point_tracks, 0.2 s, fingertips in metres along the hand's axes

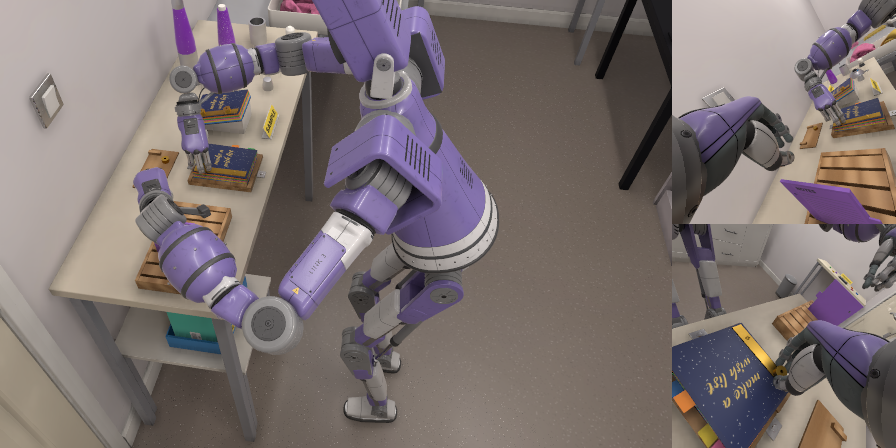R -348 -159 1562, -2 64 77, 21 76 -62, 13, tips 15 32 124, 24 61 125, 6 60 126, -10 40 64. L -381 -60 1290, -20 25 95, 35 92 -17, 13, tips 15 -33 124, 24 -61 125, 7 -61 125, -10 -40 66. Base. Camera 2012, 2 -64 -77
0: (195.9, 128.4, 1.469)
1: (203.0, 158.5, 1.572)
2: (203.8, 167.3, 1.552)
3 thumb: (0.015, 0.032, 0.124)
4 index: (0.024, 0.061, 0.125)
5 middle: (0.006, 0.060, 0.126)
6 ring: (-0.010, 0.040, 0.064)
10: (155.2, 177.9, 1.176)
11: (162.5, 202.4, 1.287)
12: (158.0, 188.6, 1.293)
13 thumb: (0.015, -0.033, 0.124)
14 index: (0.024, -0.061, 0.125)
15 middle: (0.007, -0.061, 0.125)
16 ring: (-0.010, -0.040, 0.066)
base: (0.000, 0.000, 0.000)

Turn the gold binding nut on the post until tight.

0: (196.4, 128.2, 1.470)
1: (205.5, 160.4, 1.568)
2: (202.1, 165.5, 1.556)
3 thumb: (0.016, 0.046, 0.120)
4 index: (0.023, 0.054, 0.123)
5 middle: (0.006, 0.051, 0.122)
6 ring: (-0.010, 0.040, 0.061)
10: (155.3, 177.3, 1.176)
11: (162.6, 201.9, 1.287)
12: (158.1, 188.1, 1.292)
15 middle: (0.006, -0.060, 0.125)
